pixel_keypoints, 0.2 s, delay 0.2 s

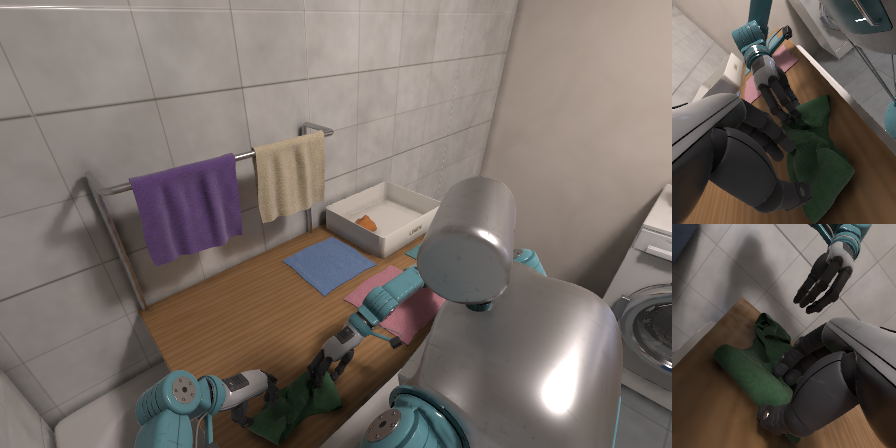R -23 375 809, -32 91 27, -76 -8 -65, 35, tips 15 22 124, 21 71 126, 4 72 125. L -153 375 670, 10 80 60, -65 50 -56, 37, tips 15 -21 125, 21 -73 126, 4 -72 125. Base. Camera 762, -1 -86 -51

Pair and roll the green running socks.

R505670502494728493481734503t500505501i500490500m500493501 L408730500413791503433761498t500500500i500500500
